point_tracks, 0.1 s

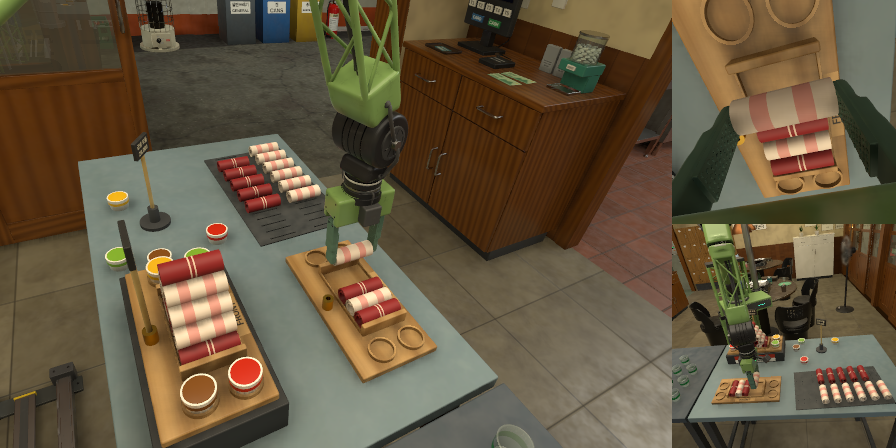R 29 51 794, -9 79 60, 87 -23 43, 77. Base. Camera 595, 9 -80 -60
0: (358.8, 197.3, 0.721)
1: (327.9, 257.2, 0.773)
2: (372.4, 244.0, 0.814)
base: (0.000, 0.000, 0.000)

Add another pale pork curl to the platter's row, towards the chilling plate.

0: (362.1, 207.7, 0.713)
1: (331.1, 267.5, 0.765)
2: (375.1, 254.0, 0.806)
